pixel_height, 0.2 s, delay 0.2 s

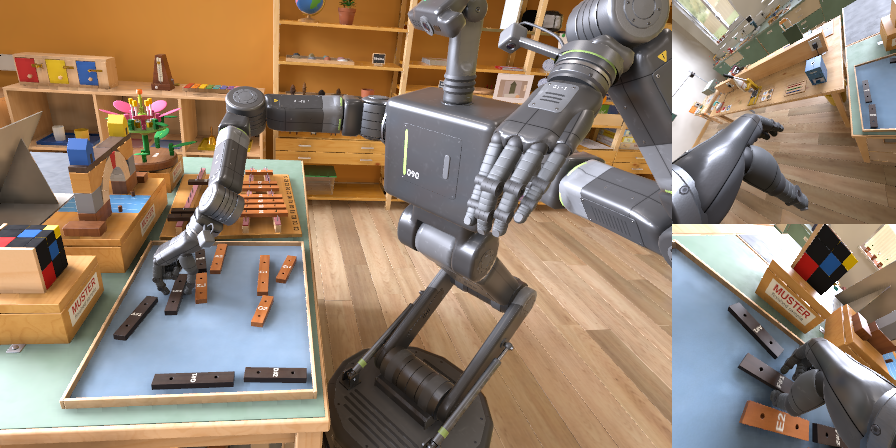R -309 563 783, 1 100 0, -99 1 -12, 16, tips 15 25 124, 15 69 125, 7 44 74, -10 41 66, -21 39 59. L 205 184 450, 0 100 0, 76 0 65, 96, tips 15 12 123, 21 -106 124, 4 -106 125, -13 -107 122, -28 -104 102. Base. Camera 586, 3 44 90, 100 -7 0

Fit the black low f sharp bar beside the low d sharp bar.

R176288021500500500493t500505500i500495500m500500499r500500500l500500499 L505204402 B500500500
